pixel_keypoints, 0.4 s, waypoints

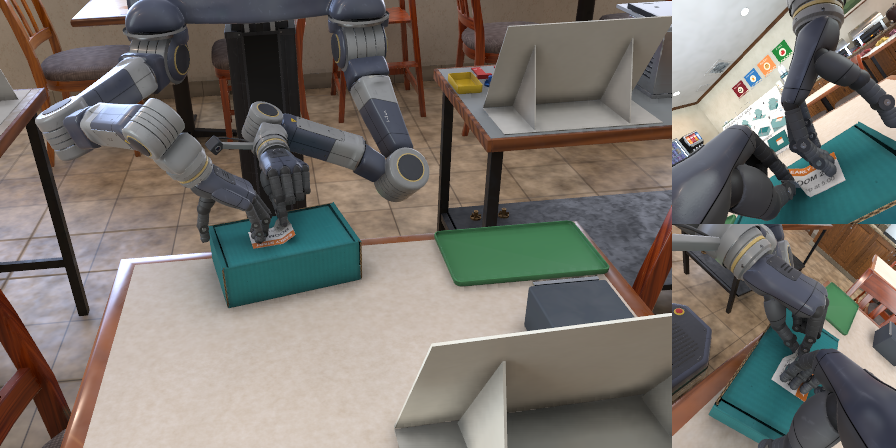R -177 14 1151, -8 83 55, 95 -11 30, 68, tips 15 5 125, 22 89 126, 4 87 124, -12 89 122, -28 91 109. L -90 -8 1178, 19 97 -13, -25 17 95, 0, tips 14 -41 123, 17 -49 124, 6 -45 62, -10 -43 56, -22 -42 51. Base. Camera 1428, -4 -87 -50

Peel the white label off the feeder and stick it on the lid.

R402412501374509500428501502t500500500i500500500m500502502r500501500l500499500 L435391499446492501449488497t507468482i508532478m500500500r500500500l500500500 B500500500
